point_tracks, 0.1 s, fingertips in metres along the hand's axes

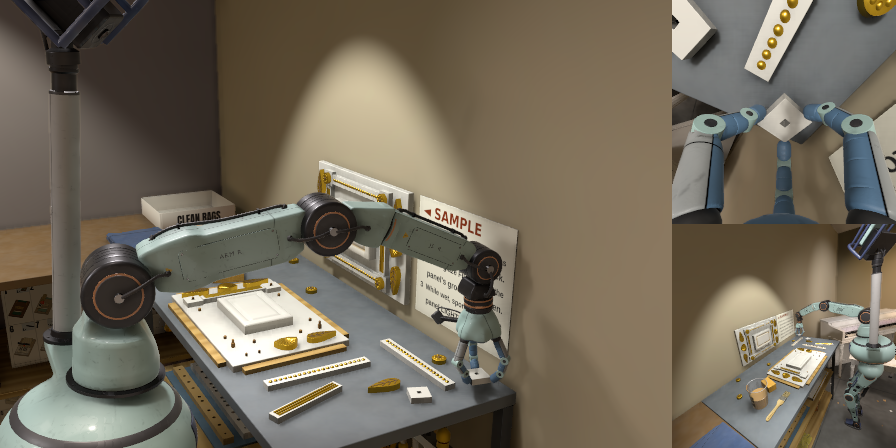R 303 317 1500, 6 95 30, 85 -20 49, 48, tips 0 -31 147, 28 16 146, -29 17 147. Base. Camera 755, 1 -96 -27
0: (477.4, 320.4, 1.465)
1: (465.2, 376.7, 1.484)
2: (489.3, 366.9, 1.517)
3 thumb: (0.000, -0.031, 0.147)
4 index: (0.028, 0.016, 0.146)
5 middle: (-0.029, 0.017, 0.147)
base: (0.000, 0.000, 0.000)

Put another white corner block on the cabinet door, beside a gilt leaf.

0: (466.0, 308.2, 1.476)
1: (456.7, 363.2, 1.498)
2: (475.4, 355.7, 1.525)
3 thumb: (0.000, -0.025, 0.145)
4 index: (0.021, 0.012, 0.144)
5 middle: (-0.021, 0.012, 0.145)
